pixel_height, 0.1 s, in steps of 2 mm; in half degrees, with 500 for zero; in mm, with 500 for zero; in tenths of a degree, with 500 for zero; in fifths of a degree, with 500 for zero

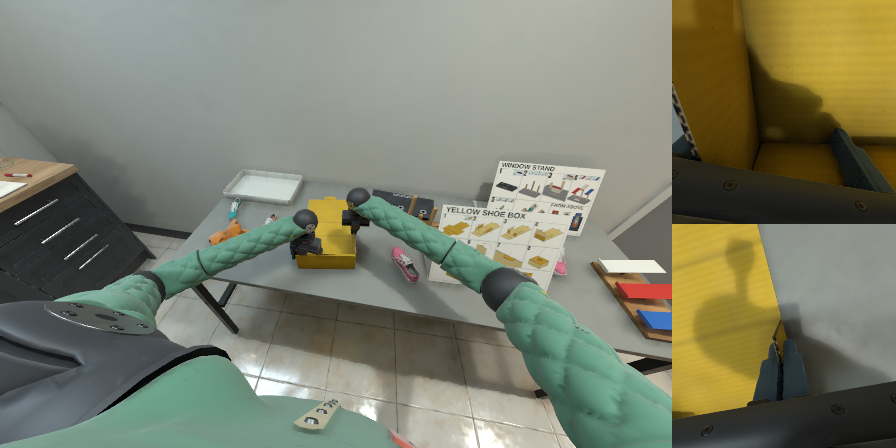R 78 713 671, -1 98 17, 100 2 -4, 2. L -123 759 554, -7 100 -6, 96 5 -27, 100. Base. Head 21 45. Camera 1577, 0 71 71, 100 0 0

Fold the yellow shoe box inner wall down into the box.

R354231429500503499498 L304260404509507504499 B500500500 E499500
